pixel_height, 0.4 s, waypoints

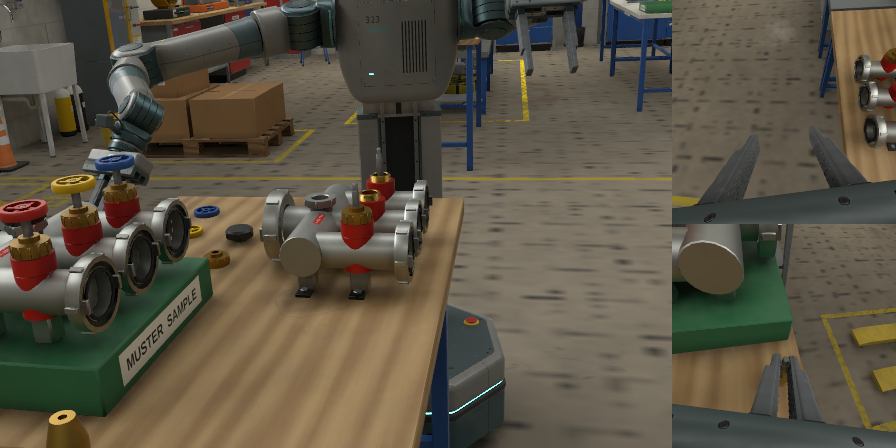R -484 438 1267, -34 73 -59, -86 0 50, 11. L 388 201 1384, -2 79 -61, -100 0 4, 70. Base. Camera 513, -2 33 94, 100 6 0

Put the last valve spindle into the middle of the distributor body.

R151187161504479499489 L551065312500500500500 B500500500
